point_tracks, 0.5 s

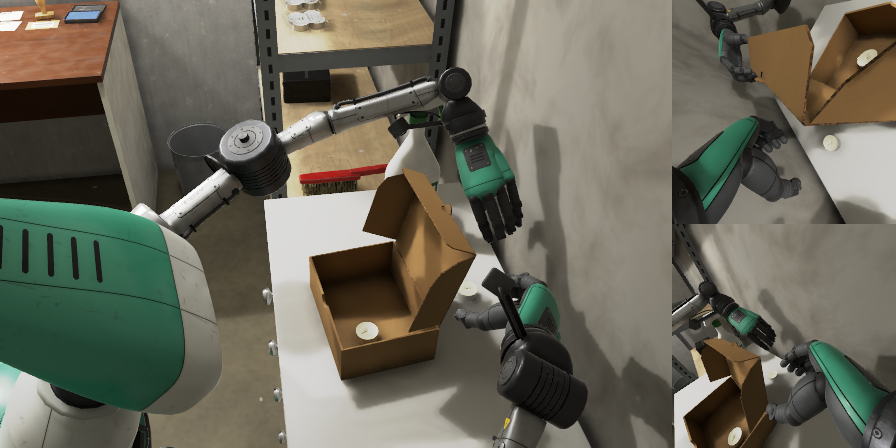R 193 100 788, -41 2 91, 82 -44 37, 58, tips 15 10 124, 21 83 125, 4 84 126, -12 84 122, -28 86 109. L 245 -7 996, 36 68 64, -7 -66 75, 56, tips 15 -12 124, 21 -83 125, 4 -82 125, -12 -83 122, -28 -85 109. Camera 795, 0 -75 -66
0: (552.5, 310.3, 0.678)
1: (462.0, 315.4, 0.773)
2: (506.0, 285.9, 0.803)
3: (0.015, 0.010, 0.124)
4: (0.021, 0.083, 0.125)
5: (0.004, 0.084, 0.126)
6: (-0.012, 0.084, 0.122)
7: (-0.028, 0.086, 0.109)
10: (469.4, 163.8, 0.920)
11: (479.5, 203.9, 1.025)
12: (491.4, 234.4, 0.968)
13: (0.015, -0.012, 0.124)
14: (0.021, -0.083, 0.125)
15: (0.004, -0.082, 0.125)
16: (-0.012, -0.083, 0.122)
17: (-0.028, -0.085, 0.109)

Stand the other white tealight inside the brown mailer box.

0: (552.7, 310.2, 0.679)
1: (462.2, 315.3, 0.774)
2: (506.2, 285.9, 0.803)
6: (-0.012, 0.083, 0.122)
10: (446.4, 210.5, 0.982)
11: (472.7, 250.9, 1.068)
12: (468.5, 280.6, 1.011)
13: (0.015, -0.012, 0.125)
14: (0.021, -0.082, 0.124)
17: (-0.027, -0.084, 0.109)
